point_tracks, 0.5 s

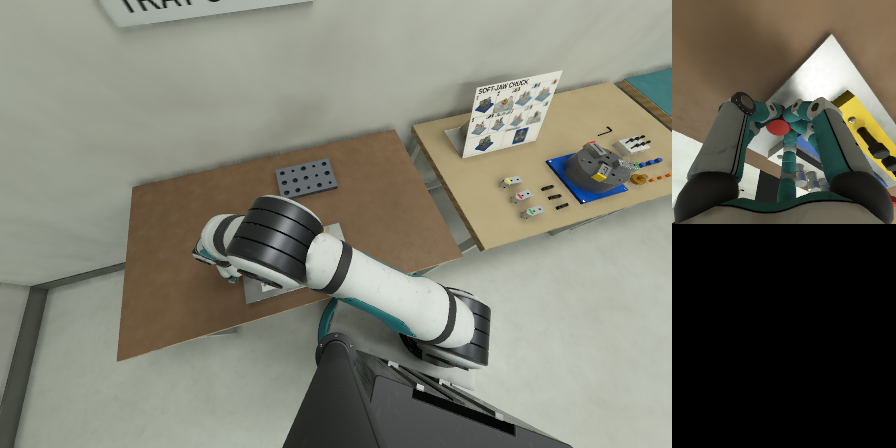R -339 167 831, -1 40 91, 100 -7 5, 19, tips 0 -18 143, 11 -4 141, 10 9 142, -4 21 144, -11 -19 142. Base. Head 18 66. Camera 875, 0 -41 -91
0: (230.2, 259.8, 0.721)
1: (238.2, 268.4, 0.830)
2: (249.0, 267.6, 0.832)
3: (0.000, -0.018, 0.143)
4: (0.011, -0.004, 0.141)
5: (0.010, 0.009, 0.142)
6: (-0.004, 0.021, 0.144)
7: (-0.011, -0.019, 0.142)
base: (0.000, 0.000, 0.000)
head: (0.307, 1.147)

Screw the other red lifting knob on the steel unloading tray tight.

0: (230.4, 261.6, 0.717)
1: (241.0, 269.5, 0.827)
2: (247.5, 270.3, 0.825)
3: (0.001, 0.000, 0.132)
4: (-0.009, 0.003, 0.125)
5: (-0.006, -0.007, 0.125)
6: (0.006, -0.009, 0.124)
7: (0.008, 0.006, 0.125)
base: (0.000, 0.000, 0.001)
